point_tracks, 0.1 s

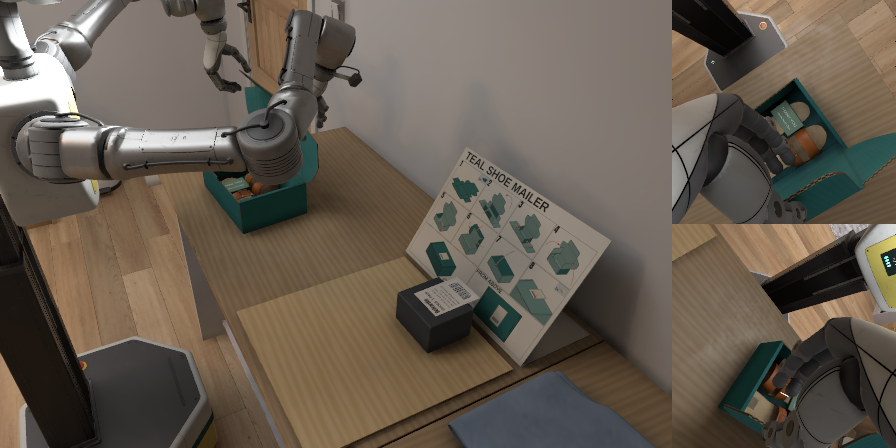R -61 -228 1298, 13 46 88, -86 49 -13, 34, tips 14 26 134, 25 76 135, 7 75 135, -11 77 132. L -262 -398 1472, 60 37 70, 60 -79 -10, 36, tips 14 -22 134, 25 -74 135, 7 -74 135, -11 -74 131. Base. Camera 857, 0 -82 -57
0: (300.1, 94.2, 1.193)
1: (319.2, 122.6, 1.302)
2: (299.7, 133.1, 1.295)
3: (0.014, 0.026, 0.134)
4: (0.025, 0.076, 0.135)
5: (0.007, 0.075, 0.135)
6: (-0.011, 0.077, 0.132)
10: (204.0, 49.8, 1.388)
11: (244.3, 67.8, 1.469)
12: (232.2, 84.7, 1.475)
13: (0.014, -0.022, 0.134)
14: (0.025, -0.074, 0.135)
15: (0.007, -0.074, 0.135)
16: (-0.011, -0.074, 0.131)
base: (0.000, 0.000, 0.000)

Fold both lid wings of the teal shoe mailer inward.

0: (299.7, 94.2, 1.192)
1: (318.8, 122.6, 1.301)
2: (299.4, 133.1, 1.294)
3: (0.015, 0.026, 0.135)
4: (0.025, 0.076, 0.136)
5: (0.007, 0.076, 0.135)
10: (193.0, 38.7, 1.389)
11: (233.7, 57.6, 1.471)
12: (221.6, 74.3, 1.477)
13: (0.014, -0.025, 0.135)
14: (0.025, -0.076, 0.135)
15: (0.007, -0.075, 0.135)
16: (-0.011, -0.076, 0.131)
